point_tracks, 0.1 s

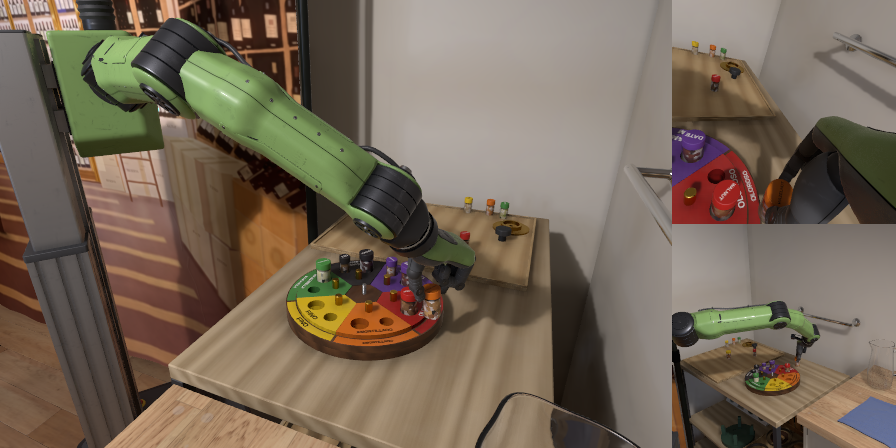R 149 100 643, 1 81 59, 93 -22 30, 14, tips 15 25 124, 15 64 125, 7 45 63, -10 42 56. Base. Camera 444, -2 -92 -38
0: (443.9, 225.5, 0.572)
1: (422.7, 291.8, 0.638)
2: (441.9, 285.8, 0.648)
3: (0.015, 0.025, 0.124)
4: (0.015, 0.064, 0.125)
5: (0.007, 0.045, 0.063)
6: (-0.010, 0.042, 0.056)
base: (0.000, 0.000, 0.000)

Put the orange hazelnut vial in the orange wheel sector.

0: (438.2, 218.4, 0.570)
1: (414.9, 285.8, 0.633)
2: (425.1, 282.1, 0.643)
3: (0.016, 0.036, 0.122)
4: (0.017, 0.054, 0.122)
6: (-0.010, 0.042, 0.057)
